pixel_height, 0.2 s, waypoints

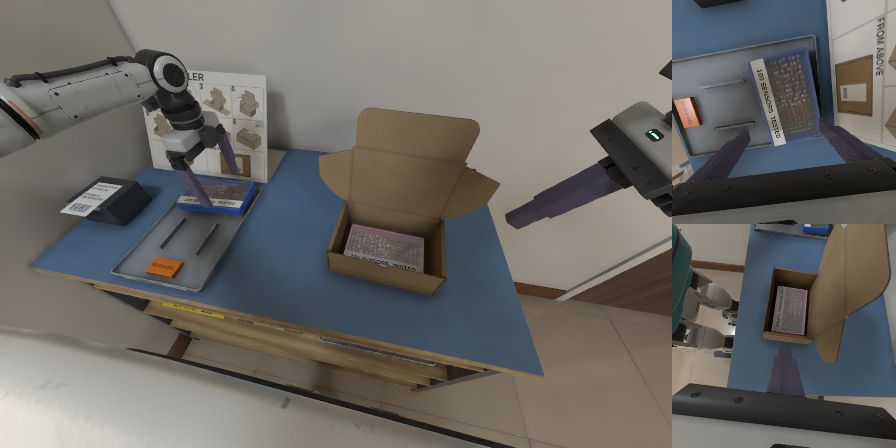R 288 266 234, -41 90 14, 28 -2 96, 0. L -306 391 463, 1 100 0, 21 0 98, 128. Base. Head 12 50. Camera 479, 0 77 64, 100 0 0

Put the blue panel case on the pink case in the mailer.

R518217213500500500500 L211180079500498501500 B500500500
